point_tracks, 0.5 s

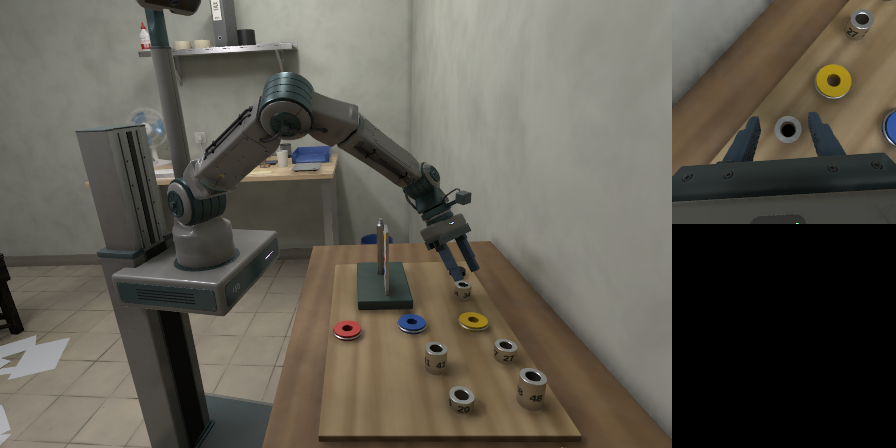R 287 103 844, 41 90 -15, -75 25 -61, 55. Camera 1328, -5 -94 -33
0: (439.9, 220.8, 0.862)
1: (473.4, 264.2, 0.867)
2: (454.9, 275.0, 0.821)

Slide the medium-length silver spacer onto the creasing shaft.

0: (439.1, 224.8, 0.863)
1: (472.6, 268.0, 0.869)
2: (454.0, 279.1, 0.823)
